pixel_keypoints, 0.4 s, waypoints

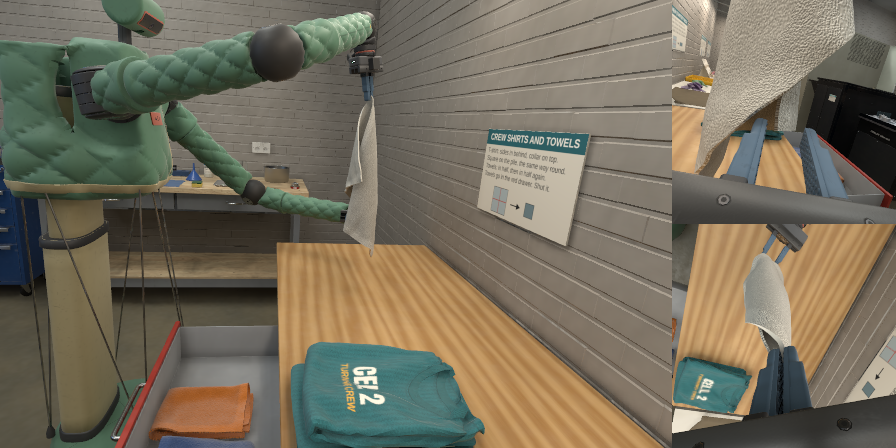R 106 -412 1308, 10 96 26, 73 -25 64, 2. L 62 -19 1478, -11 8 -99, -99 -9 10, 32. Base. Camera 1387, 7 -97 -24

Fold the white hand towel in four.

R528251500530310502533309498 L517489478508489476523491476 B500500500
